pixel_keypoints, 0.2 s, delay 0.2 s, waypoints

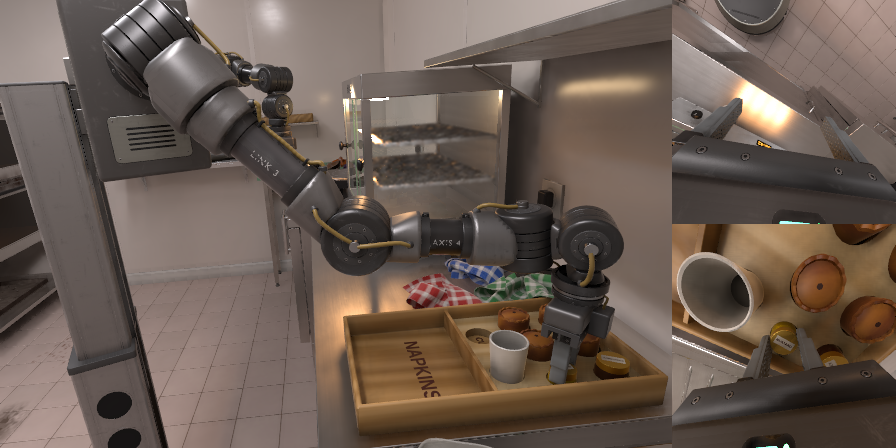R 339 214 610, 3 94 33, 70 -25 67, 35. L -163 -155 1297, 7 95 30, -43 -25 87, 110. Base. Camera 456, -7 -95 -30

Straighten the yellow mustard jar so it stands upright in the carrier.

R738605500717727495731697503 L444368500 B500500500
